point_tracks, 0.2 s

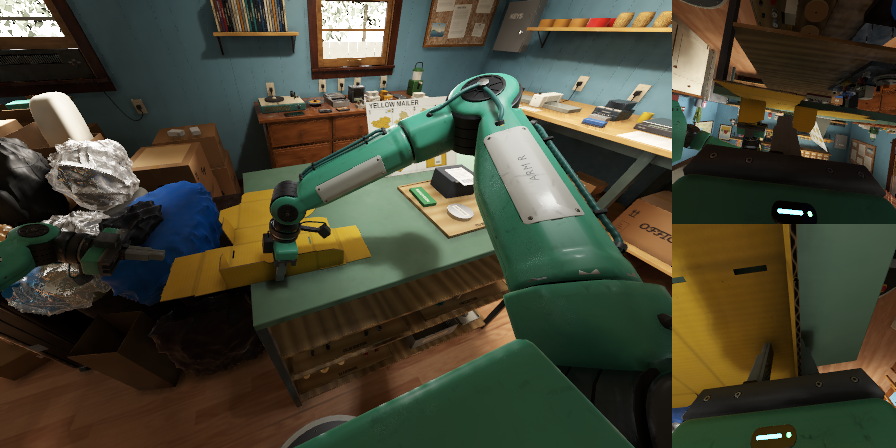R -148 118 579, -25 78 57, 32 63 -71, 33. L -455 80 574, 87 17 46, -25 -64 73, 0. Base. Head -20 41. Camera 488, 0 -75 -66
0: (283.1, 233.6, 0.511)
1: (276.4, 260.9, 0.598)
2: (279.2, 276.7, 0.561)
10: (93.8, 248.4, 0.520)
11: (158.9, 251.2, 0.582)
12: (156.3, 256.9, 0.567)
base: (0.000, 0.000, 0.000)
head: (-0.350, 0.719)

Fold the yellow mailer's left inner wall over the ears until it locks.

0: (283.8, 236.3, 0.519)
1: (277.4, 264.0, 0.605)
2: (280.1, 279.0, 0.567)
10: (97.1, 244.0, 0.562)
11: (157.3, 244.3, 0.620)
12: (155.1, 249.6, 0.606)
head: (-0.348, 0.719)
